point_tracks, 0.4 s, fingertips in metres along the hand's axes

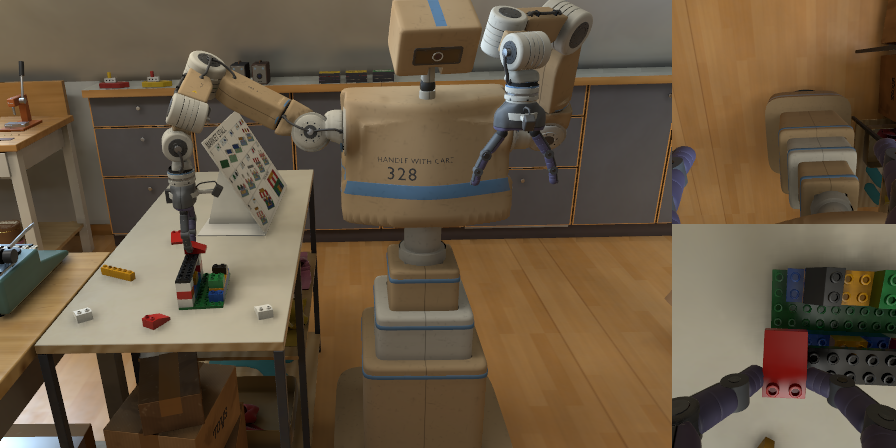R -336 44 1435, 3 92 38, 6 38 -92, 25, tips 0 -21 145, 0 21 146. L 342 -89 1186, 3 93 38, -100 2 4, 126, tips 0 75 146, 0 -74 147. Base. Camera 666, -3 -93 -38
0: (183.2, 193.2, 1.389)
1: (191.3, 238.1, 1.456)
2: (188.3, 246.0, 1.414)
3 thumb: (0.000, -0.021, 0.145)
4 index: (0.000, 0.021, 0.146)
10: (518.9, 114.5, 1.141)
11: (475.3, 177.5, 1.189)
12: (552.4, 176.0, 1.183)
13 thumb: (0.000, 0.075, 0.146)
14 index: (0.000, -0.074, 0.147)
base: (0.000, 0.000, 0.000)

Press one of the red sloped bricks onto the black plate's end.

0: (184.8, 198.5, 1.396)
1: (192.3, 244.2, 1.456)
2: (190.3, 249.6, 1.428)
3 thumb: (0.000, 0.002, 0.136)
4 index: (0.000, -0.012, 0.130)
10: (518.9, 114.4, 1.141)
11: (475.4, 177.4, 1.189)
12: (552.5, 175.8, 1.183)
